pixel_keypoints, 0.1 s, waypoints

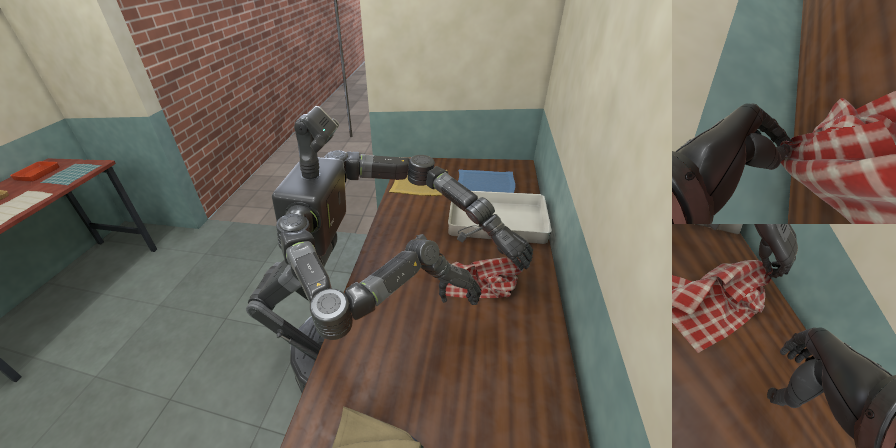R 366 221 1098, 14 85 51, 99 -13 -6, 59, tips 15 10 124, 21 84 126, 4 84 125, -12 85 122, -27 86 109. L 606 137 1204, 60 66 45, -21 -41 89, 0, tips 12 -44 122, 17 -57 125, 4 -56 126, -13 -50 122, -28 -52 109. Base. Camera 986, -13 -80 -58

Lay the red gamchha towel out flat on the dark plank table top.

R620560500606610500632605500t500501500i500498500m500498500r500500500l500500500 L668533504685563496689567496t507474486i503521491m500510495r500499500l500500500 B500500500
